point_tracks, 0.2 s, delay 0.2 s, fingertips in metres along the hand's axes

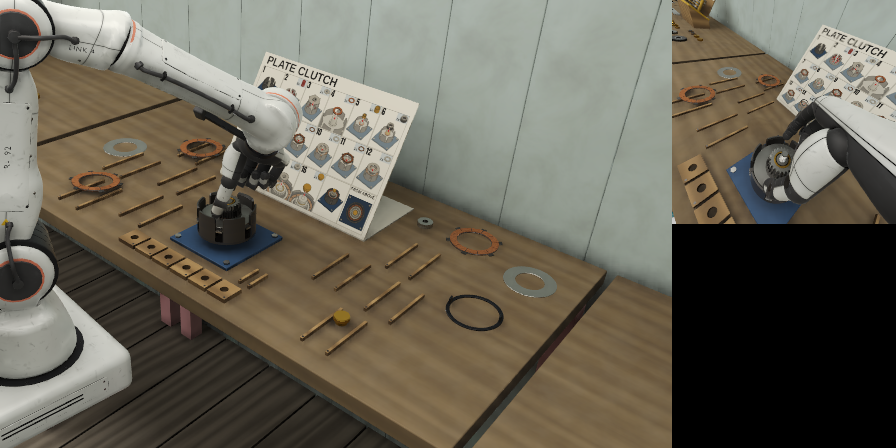R -215 -56 1433, -43 74 51, 14 -50 85, 53, tips 22 15 177, 21 118 178, 9 61 103, -14 57 92, -30 56 83. Base. Camera 802, 7 -86 -51
0: (247.9, 145.4, 1.372)
1: (219.8, 203.2, 1.402)
2: (229.9, 185.6, 1.464)
3 thumb: (0.022, 0.015, 0.177)
4 index: (0.021, 0.118, 0.178)
5 middle: (0.009, 0.061, 0.103)
6 ring: (-0.014, 0.057, 0.092)
7 little: (-0.030, 0.056, 0.083)
base: (0.000, 0.000, 0.000)

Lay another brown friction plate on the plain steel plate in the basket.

0: (243.2, 132.6, 1.372)
1: (215.4, 192.6, 1.398)
2: (227.2, 172.8, 1.470)
3 thumb: (0.022, 0.006, 0.177)
4 index: (0.021, 0.128, 0.178)
5 middle: (0.009, 0.062, 0.106)
6 ring: (-0.014, 0.057, 0.094)
7 little: (-0.030, 0.056, 0.085)
